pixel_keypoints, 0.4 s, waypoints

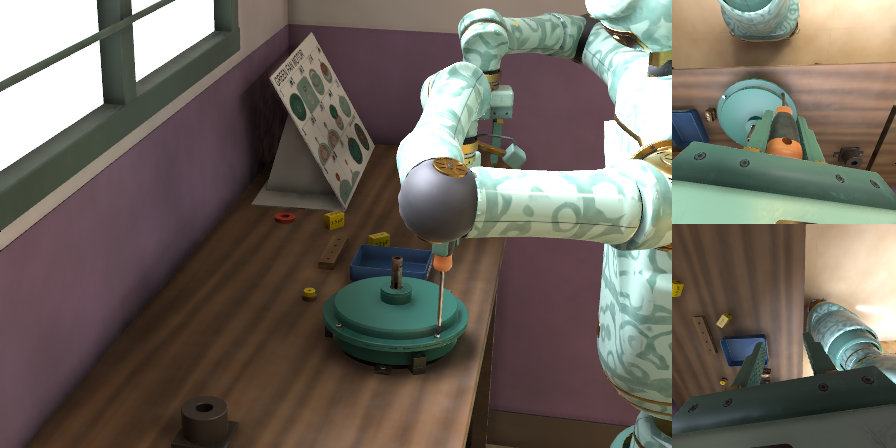R 243 -120 1951, -1 93 37, 100 3 -3, 52. L 153 25 1555, -3 93 36, -45 31 -83, 31. Base. Camera 801, 1 -93 -37

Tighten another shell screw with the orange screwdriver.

R642296500 L617401501619531504602516499 B500500500
